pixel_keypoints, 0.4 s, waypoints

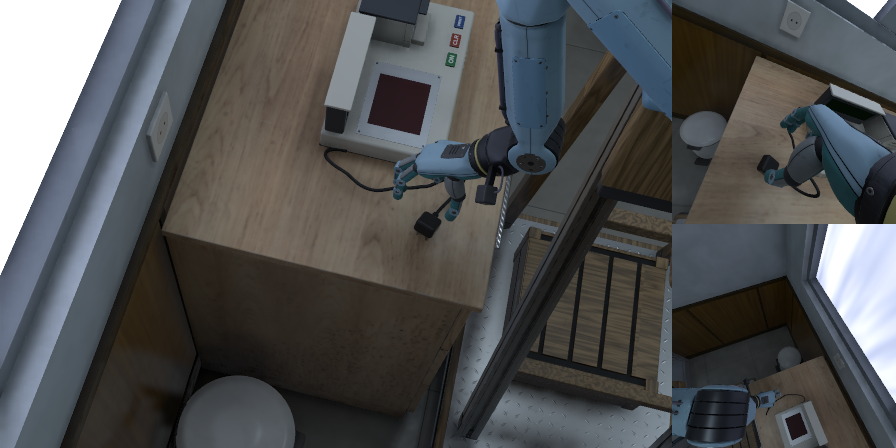R 145 -37 1431, -16 59 79, -88 -45 15, 73, tips 15 3 124, 23 91 126, 6 91 125, -10 40 66, -22 39 59. Camera 1379, 6 -43 -90

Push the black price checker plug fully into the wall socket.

R611393502615486500566449500t500501500i501500500m500500500r500500500l500499500
